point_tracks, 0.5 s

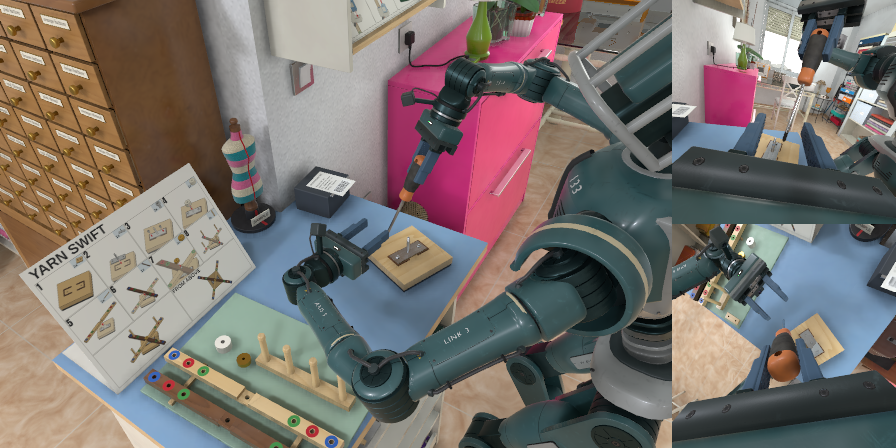R 167 -105 1082, -37 83 42, -20 -51 83, 33. L 79 14 1116, 70 -50 50, 71 42 -57, 50. Base. Camera 909, -6 -77 -64
0: (442.8, 119.4, 1.032)
1: (420.4, 178.0, 1.060)
2: (411.9, 166.9, 1.104)
10: (332.0, 259.8, 1.056)
11: (384.4, 236.7, 1.096)
12: (359.8, 222.7, 1.136)
base: (0.000, 0.000, 0.000)

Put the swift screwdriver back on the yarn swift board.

0: (441.7, 140.6, 1.070)
1: (417.4, 194.6, 1.093)
2: (411.3, 190.4, 1.108)
10: (334.9, 261.1, 1.030)
11: (388.4, 237.4, 1.070)
12: (363.2, 223.0, 1.110)
